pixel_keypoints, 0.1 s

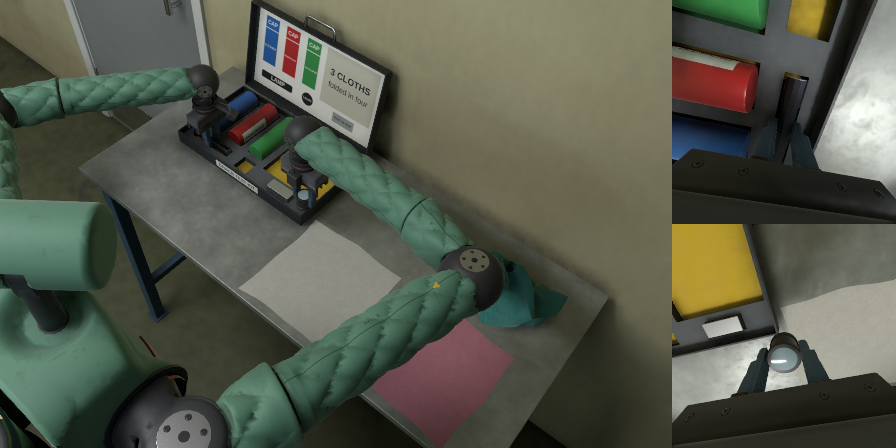R -77 -67 1547, -3 61 79, 76 53 -37, 40. L -350 -238 1784, -3 61 79, -64 59 -48, 20. Base. Camera 1317, 3 -61 -79

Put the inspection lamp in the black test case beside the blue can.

R468408500460450499476466501 L371326500369381498383366502 B500500500
